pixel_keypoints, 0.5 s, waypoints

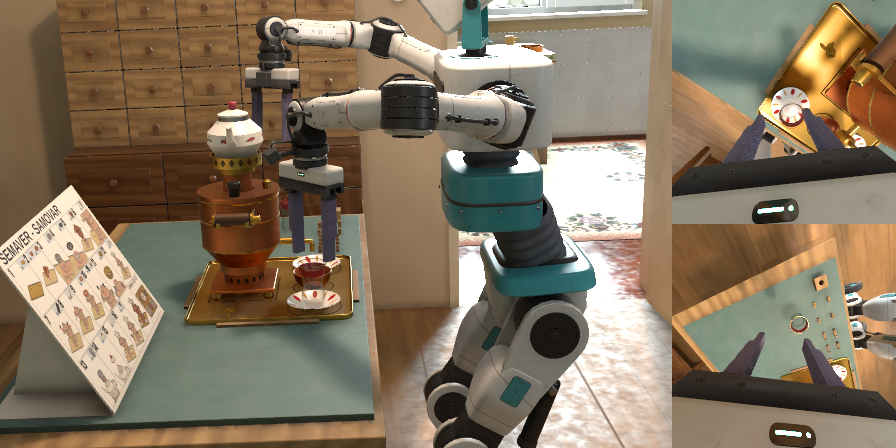R -156 -214 2292, -1 98 20, 86 11 -50, 71. L -42 50 1765, 3 96 28, -70 -18 69, 72. Base. Camera 675, -4 -96 -28

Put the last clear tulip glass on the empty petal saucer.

R446357497433427502466431500 L481432467467520469502534467 B500500500
